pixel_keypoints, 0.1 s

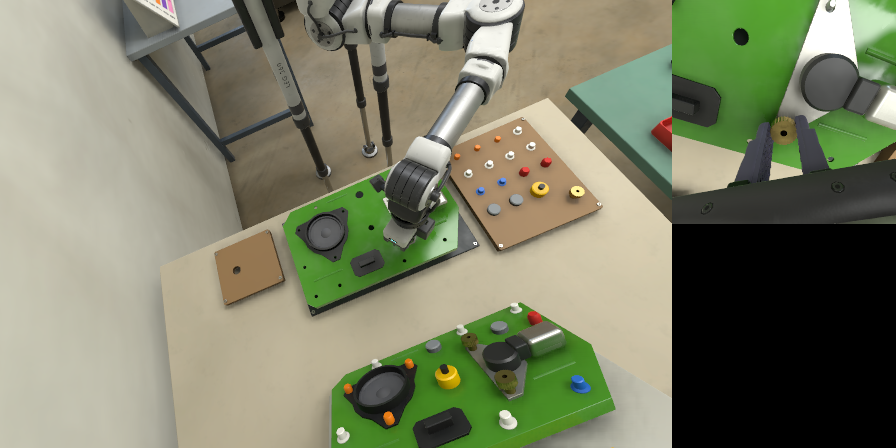R 159 28 673, 20 39 90, 59 -78 21, 24. Base. Camera 705, -20 -39 -90

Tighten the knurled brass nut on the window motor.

R572483500565532499578503501
